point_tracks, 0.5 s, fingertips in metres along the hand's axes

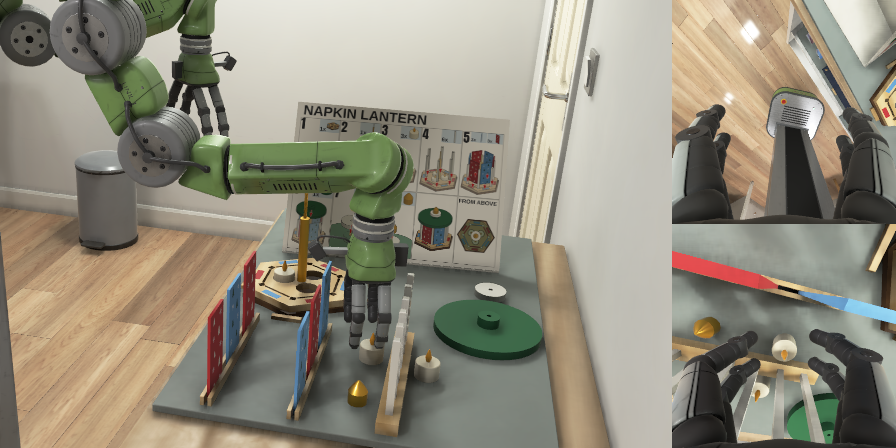R 42 153 1202, -7 92 38, -9 -38 92, 57, tips 18 -37 147, 18 36 146, -18 37 146, -18 -37 146. L -277 -190 1591, -7 93 37, 65 32 -68, 126, tips 18 74 147, 18 -74 147, -18 -74 147, -18 74 147. Base. Camera 657, 7 -93 -37
0: (369.8, 252.3, 1.157)
1: (366.2, 338.8, 1.166)
2: (360.0, 313.0, 1.237)
3 thumb: (0.018, -0.037, 0.147)
4 index: (0.018, 0.036, 0.146)
5 middle: (-0.018, 0.037, 0.146)
6 ring: (-0.018, -0.037, 0.146)
10: (194.9, 66.3, 1.546)
11: (215.1, 136.2, 1.541)
12: (175.5, 118.3, 1.641)
13 thumb: (0.018, 0.074, 0.147)
14 index: (0.018, -0.074, 0.147)
15 middle: (-0.018, -0.074, 0.147)
16 ring: (-0.018, 0.074, 0.147)
base: (0.000, 0.000, 0.000)

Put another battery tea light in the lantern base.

0: (367.0, 261.1, 1.163)
1: (362.8, 343.7, 1.181)
2: (358.4, 324.2, 1.234)
3 thumb: (0.018, -0.024, 0.147)
4 index: (0.018, 0.024, 0.146)
5 middle: (-0.018, 0.025, 0.146)
6 ring: (-0.018, -0.026, 0.146)
10: (194.7, 66.3, 1.546)
11: (215.0, 136.2, 1.541)
12: (175.4, 118.3, 1.641)
